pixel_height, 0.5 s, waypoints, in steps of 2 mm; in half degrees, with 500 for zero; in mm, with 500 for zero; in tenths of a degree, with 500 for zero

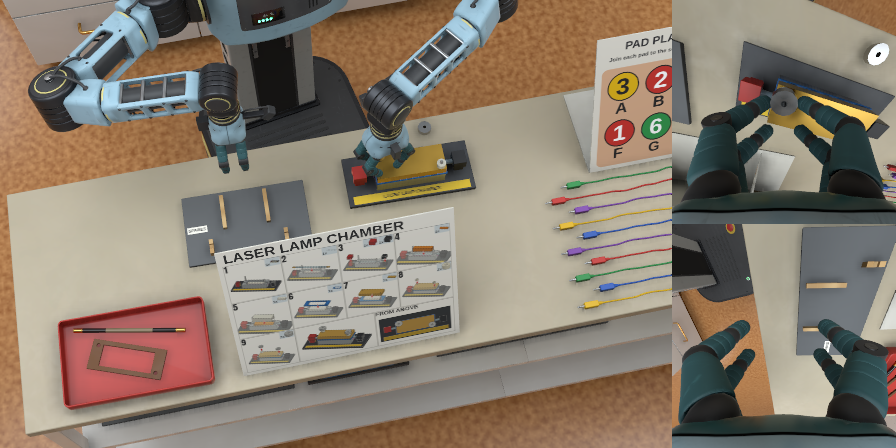R -220 1688 868, 0 100 0, 16 0 -99, 70, tips 19 -43 131, 19 43 131, -19 43 131, -19 -43 131. L 73 1733 860, 0 100 0, 89 0 46, 26, tips 18 21 131, 19 -21 131, -19 -20 131, -19 20 131. Base. Camera 2625, -1 92 39, 100 1 0

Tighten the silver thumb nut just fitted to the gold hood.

R232146468500500500500t500500500i500500500m500500500r500499500 L376160446499586500482t500487495i500523491m500521492r500480492 B501500500
